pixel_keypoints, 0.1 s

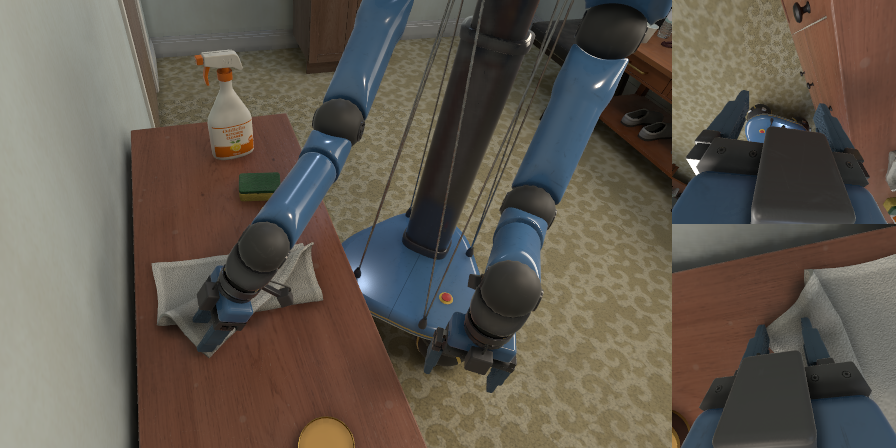R -228 186 785, -54 68 49, -32 -71 63, 48. L 207 247 752, -11 72 68, -96 -26 12, 94. Camera 737, 8 -68 -73

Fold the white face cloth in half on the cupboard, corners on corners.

R398591510371675513366634505 L646659500
